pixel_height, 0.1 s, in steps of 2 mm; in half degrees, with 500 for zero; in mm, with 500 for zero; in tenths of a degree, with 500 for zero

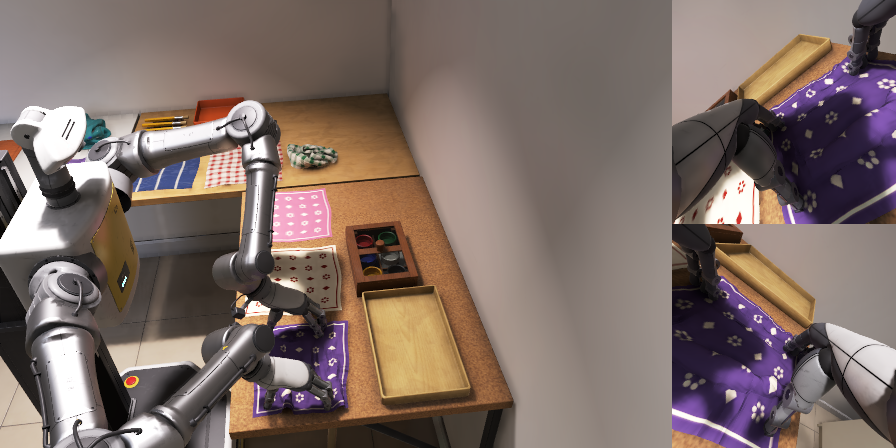R -121 1011 671, 2 100 0, 100 -2 9, 104, tips 9 -12 133, 25 112 135, 7 114 135, -12 114 132. L -137 1011 850, 2 100 1, -100 2 -8, 104, tips 9 12 132, 25 -113 135, 7 -115 134, -11 -113 132. Base. Camera 1805, -2 63 78, 100 4 0

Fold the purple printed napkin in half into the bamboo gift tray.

R295398396500500498499t500501500i500500500m500495501r500500500 L294332396500500501500t500497501i500500500m500498500r500500500 B500500500
